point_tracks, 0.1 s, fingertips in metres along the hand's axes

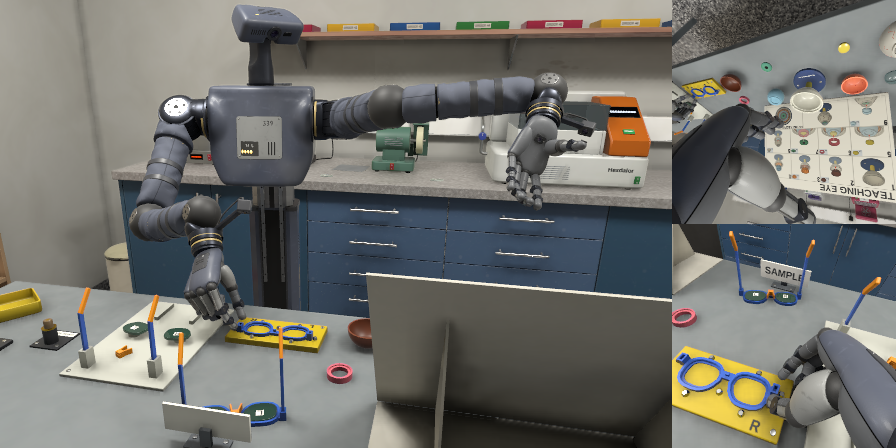R -184 173 874, 48 87 16, -22 29 -93, 10, tips 15 29 125, 15 65 126, 7 43 74, -10 40 66, -22 39 59. L 368 -82 796, -4 44 -90, 47 -79 -40, 96, tips 15 12 123, 21 -106 124, 4 -106 125, -13 -107 122, -28 -104 102. Base. Camera 462, 0 -96 -29
0: (201.0, 261.3, 0.855)
1: (238.4, 313.1, 0.888)
2: (231.5, 320.9, 0.860)
3 thumb: (0.015, 0.029, 0.125)
4 index: (0.015, 0.065, 0.126)
5 middle: (0.007, 0.043, 0.074)
6 ring: (-0.010, 0.040, 0.066)
7 little: (-0.022, 0.039, 0.059)
10: (531.1, 152.0, 0.903)
11: (578.5, 144.2, 0.772)
12: (532.9, 201.6, 0.819)
13 thumb: (0.015, 0.012, 0.123)
14 index: (0.021, -0.106, 0.124)
15 middle: (0.004, -0.106, 0.125)
16 ring: (-0.013, -0.107, 0.122)
17 little: (-0.028, -0.104, 0.102)
base: (0.000, 0.000, 0.000)

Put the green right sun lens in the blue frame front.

0: (193.7, 255.6, 0.848)
1: (232.0, 307.2, 0.885)
2: (223.8, 316.6, 0.851)
3 thumb: (0.015, 0.022, 0.125)
4 index: (0.015, 0.072, 0.126)
7 little: (-0.021, 0.039, 0.059)
10: (531.0, 151.9, 0.903)
11: (578.4, 144.1, 0.772)
12: (532.8, 201.5, 0.819)
